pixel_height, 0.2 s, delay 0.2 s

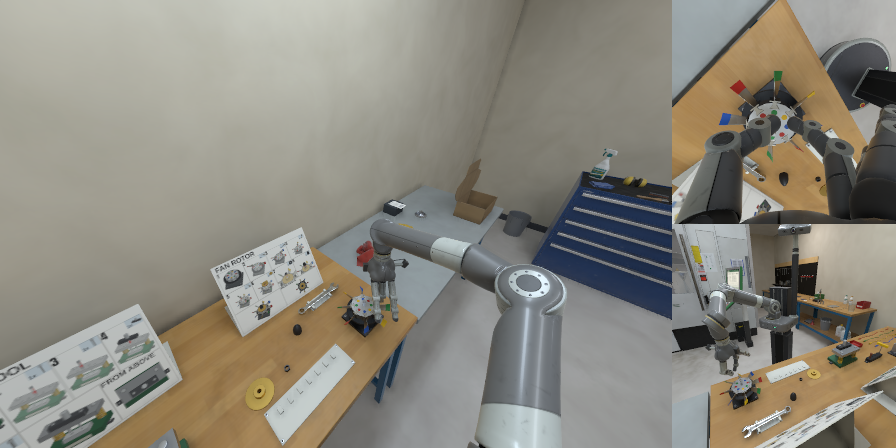R 163 709 600, 1 100 -8, 7 -9 -99, 8, tips 0 -17 175, 30 122 159, 0 14 178, -30 122 159. Base. Camera 870, 0 54 84, 100 0 0

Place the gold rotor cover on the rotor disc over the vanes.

R376293164499500500501t500500500i500502499m500500500r500502498 B500500500
